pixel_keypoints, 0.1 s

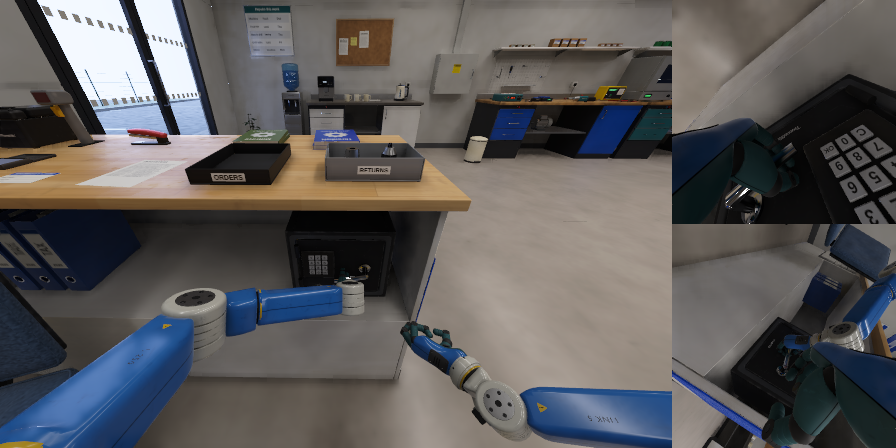R 234 268 591, 26 -24 93, -96 -15 23, 23, tips 16 20 106, 16 74 108, 6 43 74. L 25 171 770, -7 -51 86, -18 -84 -52, 8, tips 15 -35 125, 21 -58 125, 4 -59 125. Base. Head 0 32. Camera 1111, 0 -85 -53

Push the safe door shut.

R593705500596653500579647500t500500500i500501500m500500500 L511617505505569501508581507t500500500i500500500m500499501 B500500500
